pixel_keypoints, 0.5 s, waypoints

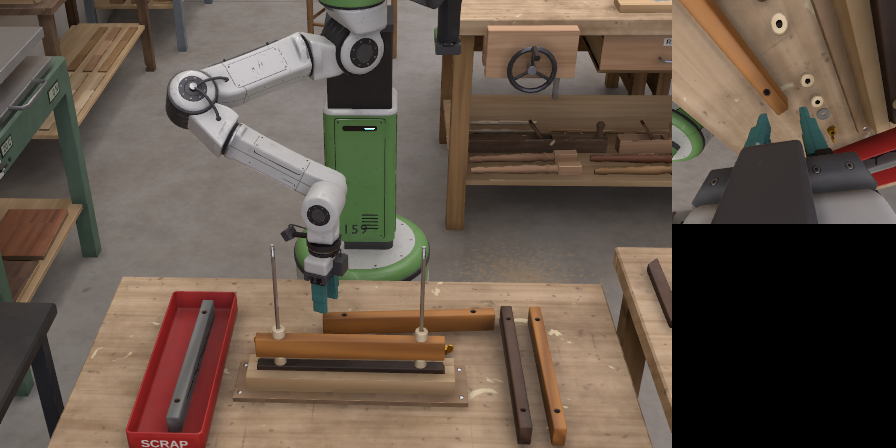R -21 156 1908, 2 85 53, -40 49 -77, 43. Base. Camera 1967, -2 -85 -53

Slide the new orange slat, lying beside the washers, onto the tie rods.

R555546509554603510556631508 B500500500
